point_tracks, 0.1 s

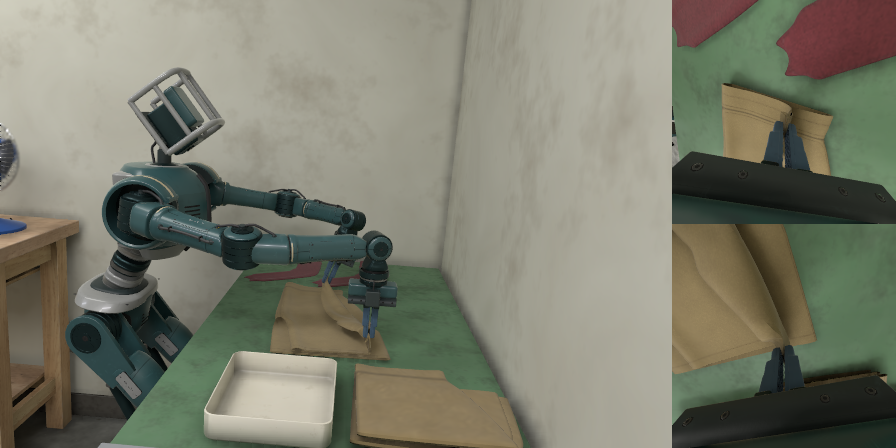R 78 253 1255, -7 98 20, 100 8 -3, 5. L -28 176 1681, -40 90 19, 92 40 4, 5. Base. Camera 551, 7 -98 -20
0: (372.2, 281.9, 1.232)
1: (362.7, 330.3, 1.256)
2: (373.2, 331.1, 1.255)
10: (341.1, 244.8, 1.658)
11: (329.6, 280.3, 1.681)
12: (322.3, 277.2, 1.680)
base: (0.000, 0.000, 0.000)

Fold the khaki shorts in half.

0: (372.9, 290.2, 1.236)
1: (363.9, 338.3, 1.260)
2: (373.7, 339.1, 1.259)
10: (342.8, 248.5, 1.661)
11: (329.8, 283.4, 1.683)
12: (323.3, 280.3, 1.682)
